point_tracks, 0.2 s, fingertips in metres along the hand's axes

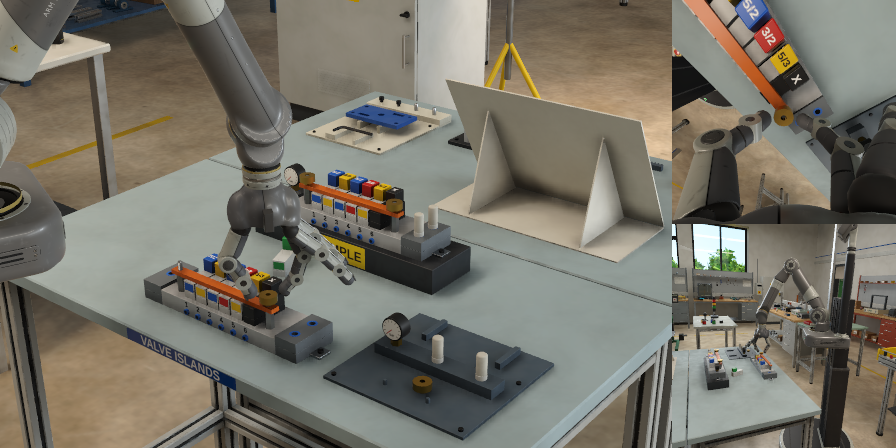R -108 96 1781, 2 91 42, 98 -10 16, 34, tips 0 -30 176, 30 125 157, 0 27 178, -30 124 157. Base. Camera 938, -2 -91 -42
0: (263.1, 214.4, 1.731)
1: (250.0, 285.0, 1.777)
2: (283.5, 281.3, 1.786)
3 thumb: (0.000, -0.030, 0.176)
4 index: (0.030, 0.125, 0.157)
5 middle: (0.000, 0.027, 0.178)
6 ring: (-0.030, 0.124, 0.157)
base: (0.000, 0.000, 0.000)

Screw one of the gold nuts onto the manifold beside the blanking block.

0: (263.0, 217.0, 1.733)
1: (252.7, 290.7, 1.769)
2: (280.5, 280.5, 1.798)
3 thumb: (0.000, -0.029, 0.176)
4 index: (0.030, 0.124, 0.157)
5 middle: (0.000, 0.028, 0.178)
